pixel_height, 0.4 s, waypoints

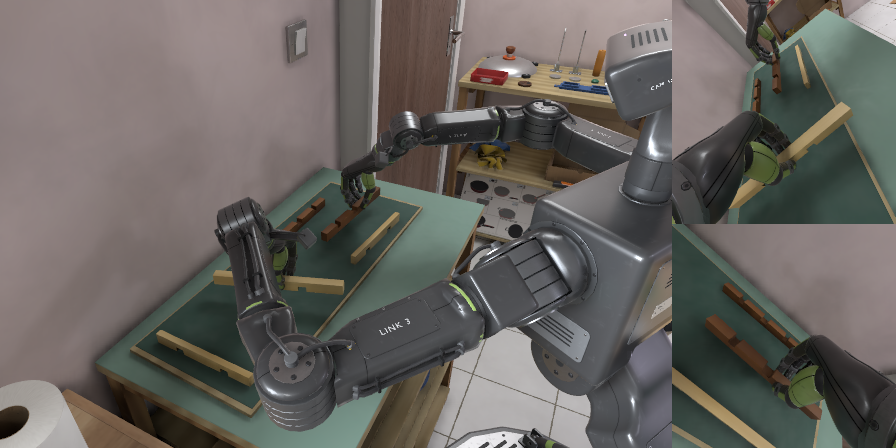R 44 631 1037, 0 100 0, -92 0 40, 11, tips 16 32 124, 21 59 125, 4 57 125, -12 54 122, -27 55 109. L -109 632 759, 0 100 0, -28 0 -96, 13, tips 15 -30 124, 21 -59 125, 4 -58 126, -12 -55 122, -27 -54 110. Base. Camera 703, -1 56 83, 100 1 0

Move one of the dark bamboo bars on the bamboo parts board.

R339216060500501500489t500513496i499491497m500497499r500498499l499501500 L283277071500498500487t498487496i499507498m500503499r500504498l500500500 B500500500
